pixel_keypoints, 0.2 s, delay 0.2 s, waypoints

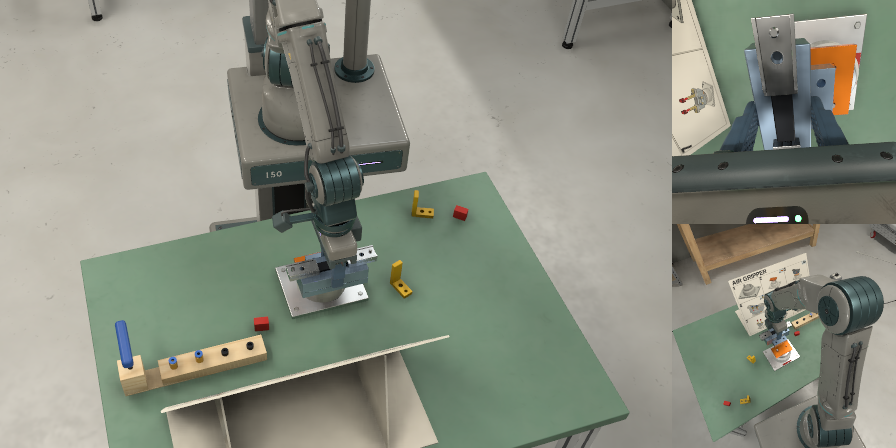R -7 77 1461, -3 65 76, -30 -73 61, 50. Base. Camera 1292, 3 -65 -76

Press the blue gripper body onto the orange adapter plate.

R491469518494556519484517515 B500500499
